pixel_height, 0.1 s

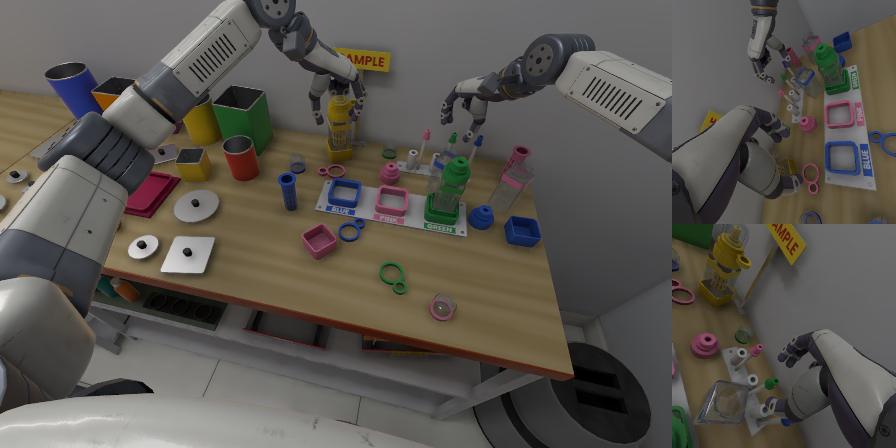R 268 391 581, -4 100 8, -44 -8 89, 51, tips 15 14 124, 24 80 125, 7 80 126, -10 40 66, -21 39 60. L 2 337 540, 0 100 1, -96 0 -29, 54, tips 15 -12 124, 23 -81 125, 7 -81 125, -10 -40 66, -21 -39 60. Base. Camera 530, 0 78 62, 100 0 0

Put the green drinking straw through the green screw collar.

R454133121500499500491t500504500i500495500m500494500r500500500l500500500 L336114193500500500499t500500500m500499500r500500499l501500499
